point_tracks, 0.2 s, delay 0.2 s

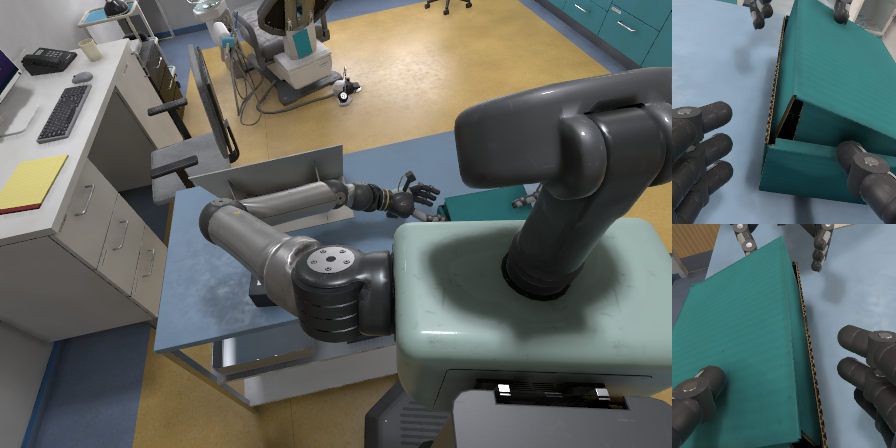R 475 -89 990, -80 49 36, -9 -68 73, 75, tips 0 -49 144, 23 43 146, 0 44 147, -23 56 146. L 281 -46 1018, 95 11 29, 13 69 -71, 70, tips 0 45 145, 23 -42 147, 0 -43 147, -23 -43 147. Base. Camera 893, -13 -61 -78
0: (553.2, 166.5, 0.947)
1: (516.7, 201.6, 0.956)
2: (501.3, 180.0, 1.025)
3: (0.000, -0.049, 0.144)
4: (0.023, 0.043, 0.146)
5: (0.000, 0.044, 0.147)
6: (-0.023, 0.056, 0.146)
10: (396.3, 201.1, 0.984)
11: (440.3, 217.6, 0.986)
12: (429.9, 196.5, 1.050)
13: (0.000, 0.045, 0.145)
14: (0.023, -0.042, 0.147)
15: (0.000, -0.043, 0.147)
16: (-0.023, -0.043, 0.147)
base: (0.000, 0.000, 0.000)

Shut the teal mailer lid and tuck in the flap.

0: (552.2, 167.4, 0.952)
1: (515.7, 203.0, 0.962)
2: (499.8, 178.4, 1.032)
3: (0.000, -0.054, 0.145)
4: (0.023, 0.045, 0.146)
5: (0.000, 0.045, 0.147)
6: (-0.023, 0.047, 0.146)
10: (396.6, 205.3, 0.991)
11: (439.3, 221.7, 0.999)
12: (429.2, 200.7, 1.059)
13: (0.000, 0.041, 0.145)
